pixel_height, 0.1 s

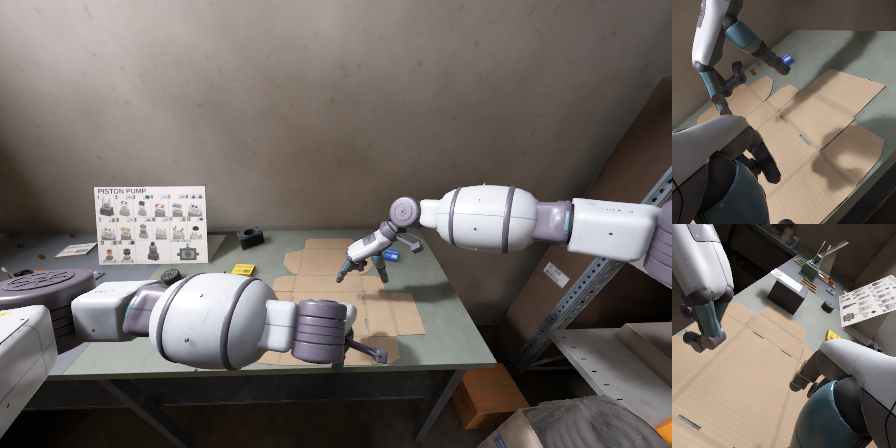R 80 528 502, 0 100 0, -100 0 0, 85, tips 21 -14 152, 22 129 153, 9 54 93. L 15 562 308, -2 100 -5, -20 -5 -98, 27, tips 24 -26 133, 25 -91 135, 8 -54 93. Base. Head 0 33. Camera 621, 0 54 84, 100 0 0

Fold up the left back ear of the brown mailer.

R359284068500500500501t500500500i500500500m500500500 L341345059500500500499t500500500m500500500 B500500500
